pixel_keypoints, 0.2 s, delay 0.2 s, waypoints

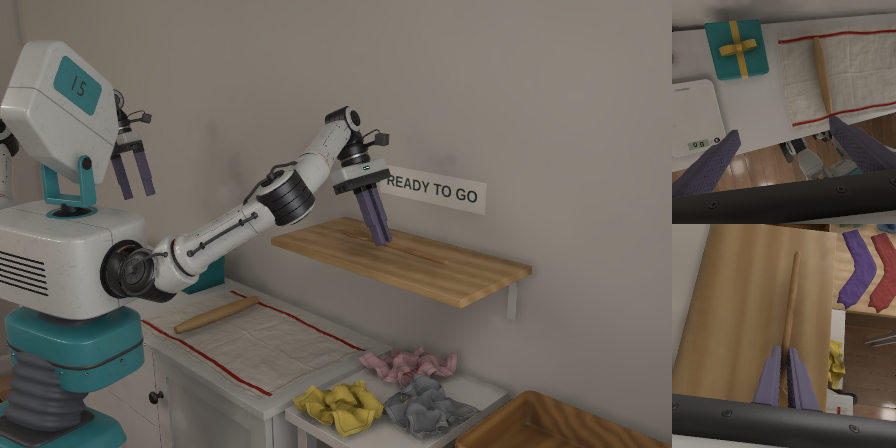R 99 31 1487, 33 94 0, -72 25 -65, 10. L -547 -86 1944, 25 96 16, 65 -5 -76, 128. Base. Camera 839, -1 -96 -29

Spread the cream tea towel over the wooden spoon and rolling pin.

R501423518524497520519501523 L290390500 B500500500
